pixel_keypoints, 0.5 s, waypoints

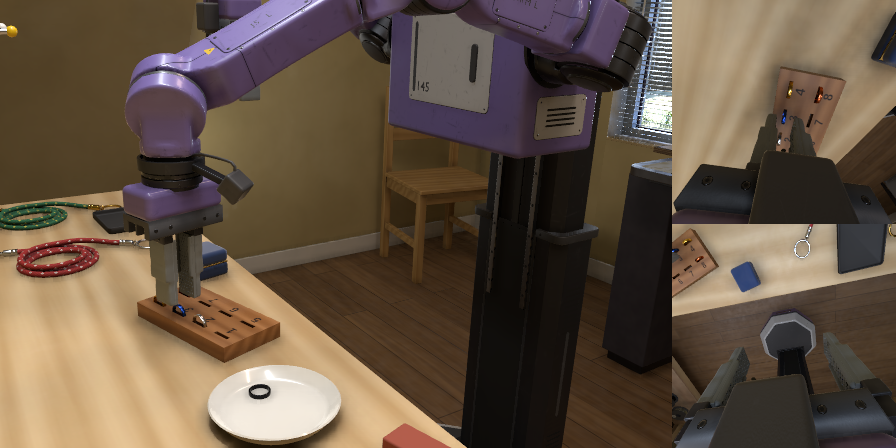R -145 -194 943, -2 95 31, -52 -27 81, 94. L -177 72 744, -2 95 31, 67 -22 71, 20. Camera 353, 2 -95 -31

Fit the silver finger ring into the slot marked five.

R395163500 L357449467377600469348616468
